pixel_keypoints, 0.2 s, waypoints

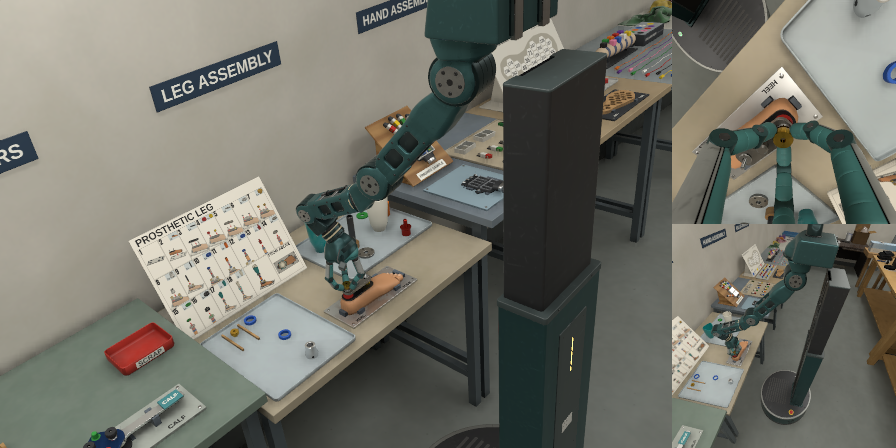R 28 166 1746, 14 85 50, -88 -13 45, 19, tips 0 -19 152, 15 9 152, -15 9 152. Base. Camera 1119, -14 -86 -50

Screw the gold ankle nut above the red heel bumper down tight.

R503533500511589500507583500t500507497i490494495m509494495 B500500500
